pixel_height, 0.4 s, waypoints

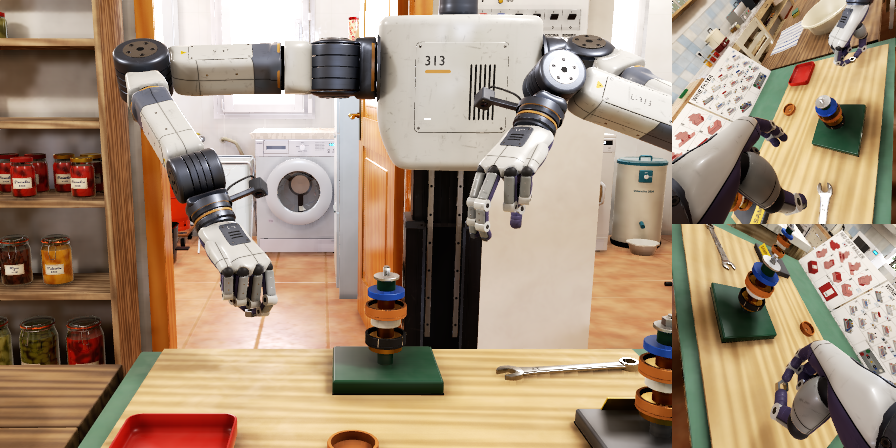R -124 329 958, 0 100 0, 69 0 -73, 4, tips 19 33 107, 18 60 109, 7 45 63, -10 42 56, -22 42 51. L 226 191 947, 0 100 0, 69 0 72, 77, tips 15 -1 124, 24 -92 125, 6 -93 125, -10 -40 66, -22 -39 60. Base. Camera 423, 0 20 98, 100 0 0

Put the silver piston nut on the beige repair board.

R233338059500552500496t501522486i505478484m500500501r500500500l501499501 L460228226500500500501t500500500i500500500m500500500r500500500l500500500 B500500500
